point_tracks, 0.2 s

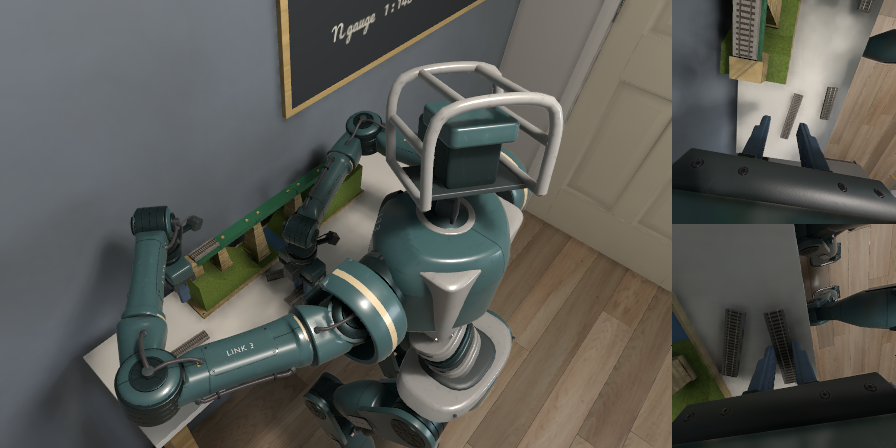R -81 153 1199, -3 66 75, 74 53 -43, 23. L -329 137 1021, -4 65 75, 70 55 -45, 37. Base. Camera 1034, 3 -66 -75
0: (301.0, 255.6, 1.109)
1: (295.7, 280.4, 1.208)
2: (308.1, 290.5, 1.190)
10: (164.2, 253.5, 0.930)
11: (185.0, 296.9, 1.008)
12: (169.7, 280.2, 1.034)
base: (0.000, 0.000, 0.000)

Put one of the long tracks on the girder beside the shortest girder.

0: (296.4, 243.8, 1.081)
1: (294.7, 273.0, 1.175)
2: (300.6, 277.7, 1.167)
10: (158.4, 278.6, 0.931)
11: (179.6, 320.6, 1.008)
12: (164.9, 303.2, 1.034)
